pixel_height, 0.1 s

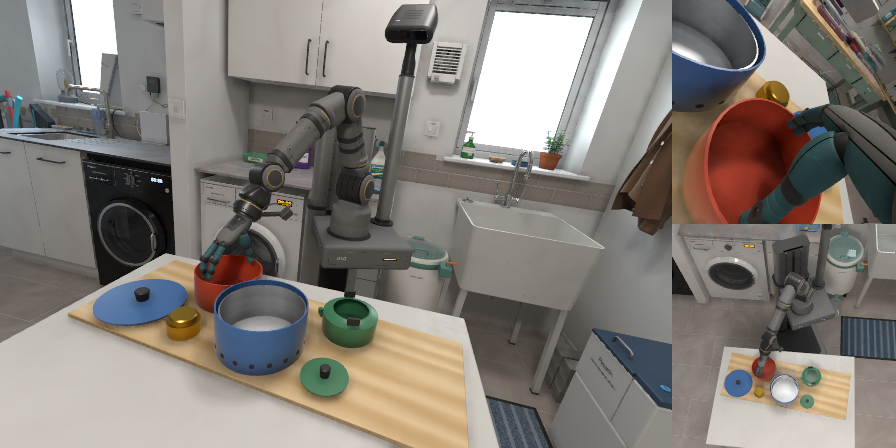R -190 344 630, 0 100 0, -58 0 -81, 81, tips 13 -16 100, 18 94 101, 4 96 102. Camera 422, 4 33 94, 99 -12 0

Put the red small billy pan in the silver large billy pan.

R229278050500501500500t500500500i500500500m500500500
